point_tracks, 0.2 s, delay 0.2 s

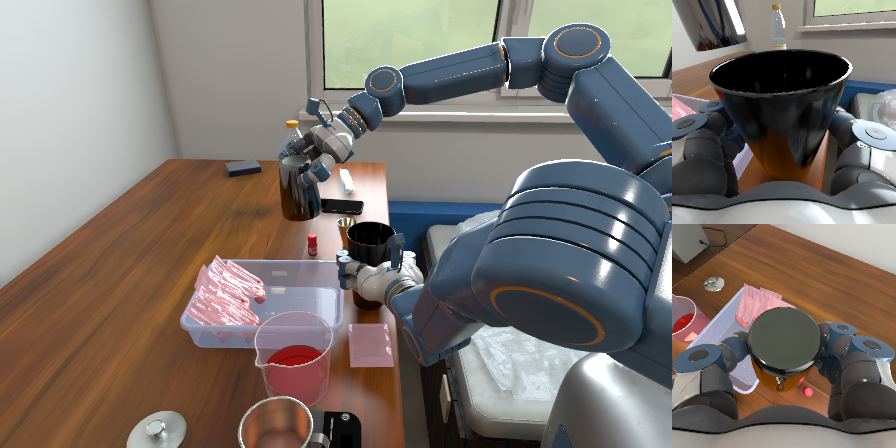R -68 -99 770, -74 67 -3, -42 -43 80, 55, tips 0 -40 115, 15 37 117, -16 39 117. L 64 66 747, -31 -36 88, 95 -16 27, 72, tips 0 48 116, 15 -48 117, -15 -45 117. Camera 1260, -1 -88 -47
0: (346.2, 126.2, 0.774)
1: (305.6, 176.3, 0.740)
2: (291.5, 163.1, 0.801)
3: (0.000, -0.040, 0.115)
4: (0.015, 0.037, 0.117)
5: (-0.016, 0.039, 0.117)
10: (400.9, 293.6, 0.642)
11: (394.1, 255.3, 0.760)
12: (346.6, 264.5, 0.735)
13: (0.000, 0.048, 0.116)
14: (0.015, -0.048, 0.117)
15: (-0.015, -0.045, 0.117)

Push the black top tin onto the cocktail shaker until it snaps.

0: (381.4, 111.0, 0.719)
1: (345.8, 168.0, 0.687)
2: (326.7, 157.9, 0.732)
3: (0.000, -0.023, 0.111)
4: (0.015, 0.024, 0.114)
5: (-0.015, 0.026, 0.114)
10: (401.0, 293.6, 0.641)
11: (390.5, 256.0, 0.758)
12: (350.5, 263.7, 0.737)
13: (0.000, 0.029, 0.113)
14: (0.015, -0.031, 0.115)
15: (-0.015, -0.030, 0.115)
